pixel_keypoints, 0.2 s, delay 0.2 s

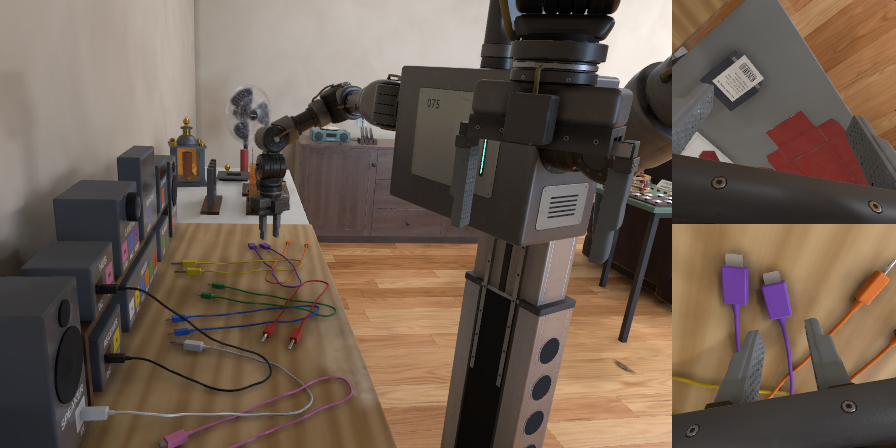R -200 31 1506, -6 95 30, 73 -16 66, 35. L 164 4 432, -6 95 30, 77 23 -60, 110. Base. Camera 534, 6 -95 -29

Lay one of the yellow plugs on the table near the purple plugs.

R433472508424531508439526507 L712292500 B500500500
